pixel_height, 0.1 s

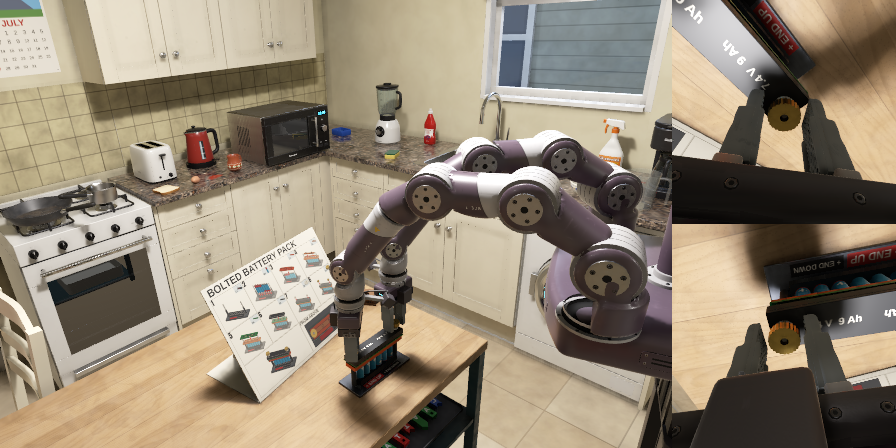R 110 721 1013, 1 100 0, -72 1 -69, 35. L 0 721 908, 1 100 0, -12 0 -99, 35. Base. Camera 831, -2 40 92, 100 5 0

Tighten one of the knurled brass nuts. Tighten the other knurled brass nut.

R393322110500511500490 L352350110500510500491 B500500500
